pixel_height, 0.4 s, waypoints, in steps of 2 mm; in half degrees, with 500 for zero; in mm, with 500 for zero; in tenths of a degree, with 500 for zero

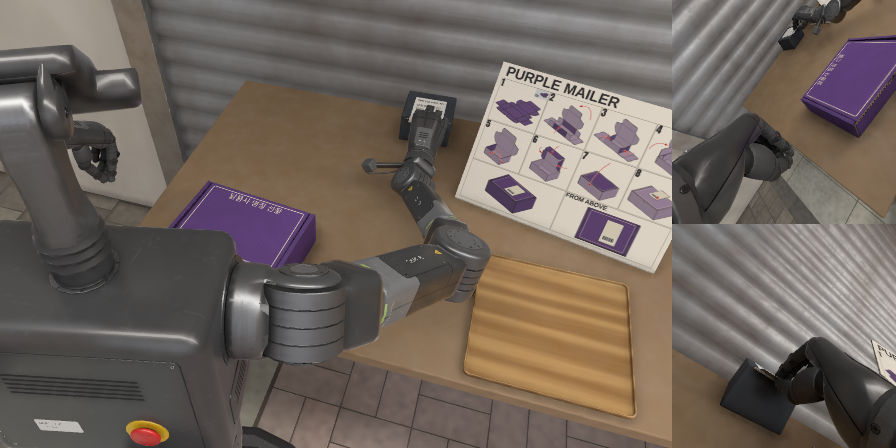R 208 789 1048, 24 49 84, 13 -87 47, 0, tips 15 43 123, 21 53 126, 5 54 125, -12 52 122, -28 50 109. L -427 705 770, 0 100 0, -69 0 -72, 0, tips 14 -42 123, 21 -51 126, 4 -49 125, -13 -51 122, -28 -53 109. Base. Camera 1651, 0 74 68, 100 -1 0

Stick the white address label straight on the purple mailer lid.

R425101456499500501501t505533480i499478489m500489494r501491496l500501500 L106174473t500498499i499503499m501500500r500499500l500500500 B500500500
